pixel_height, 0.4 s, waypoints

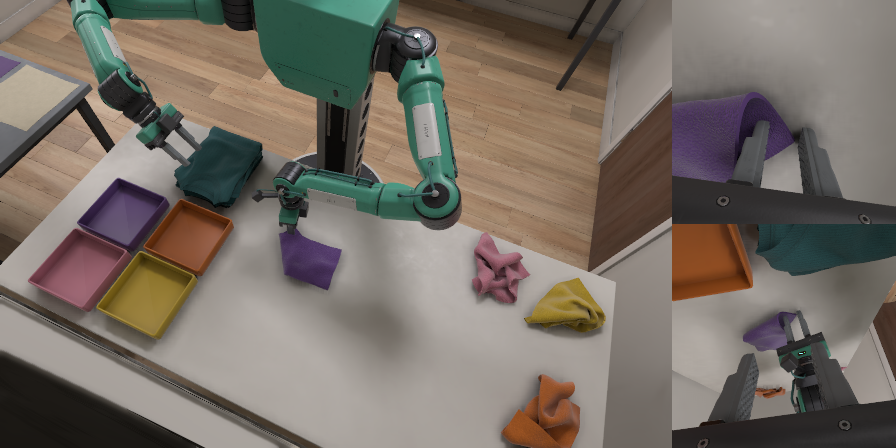R -344 821 676, 59 77 -24, 37 0 93, 45. L -87 1035 585, -3 99 -10, 16 11 98, 26. Base. Camera 1049, 3 86 50, 100 -4 0

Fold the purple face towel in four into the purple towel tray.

R189153228 L291229015500500500490 B500500500
